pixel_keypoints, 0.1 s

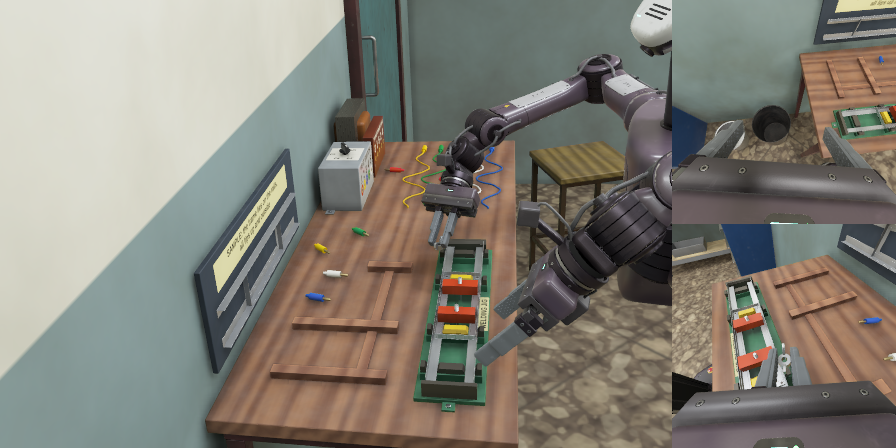R 214 34 1575, -32 88 -35, -88 -14 46, 16. L 203 134 951, -58 62 52, 37 -36 85, 110. Base. Camera 854, -9 -90 -44

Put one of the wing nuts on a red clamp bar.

R610461480610538478600538471 L729574500668621500648697500 B500500500
